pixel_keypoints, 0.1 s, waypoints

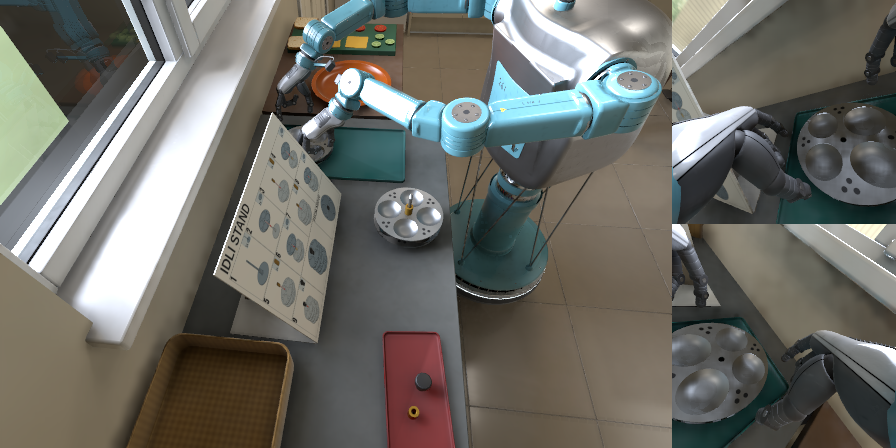R -125 -337 1179, 8 72 69, -94 28 -18, 49, tips 16 0 124, 21 93 125, 6 34 76. L -55 -208 1077, -5 48 88, 88 -40 27, 50, tips 15 -2 125, 24 -92 125, 5 -42 108. Base. Camera 810, -3 -60 -80

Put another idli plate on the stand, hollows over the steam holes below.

R452275501468330499448336501t500500500i500499500m500500500 L479340500489381499469392501t500500500i500500500m500513483 B500500499
